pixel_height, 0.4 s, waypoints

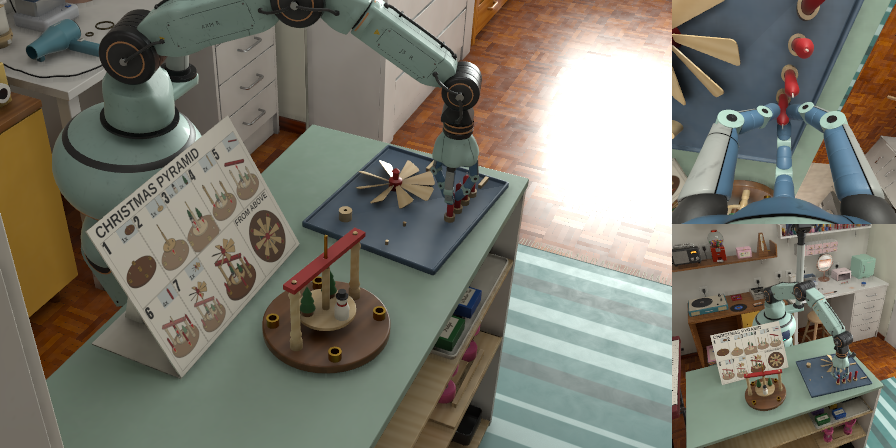R 239 1044 1537, 0 100 0, 67 0 -74, 10, tips 0 -14 146, 10 6 146, -11 7 145. Base. Camera 1114, 0 59 81, 100 0 0

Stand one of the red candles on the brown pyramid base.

R451188085500500500490t500509495i488493493m512492493 B500500500
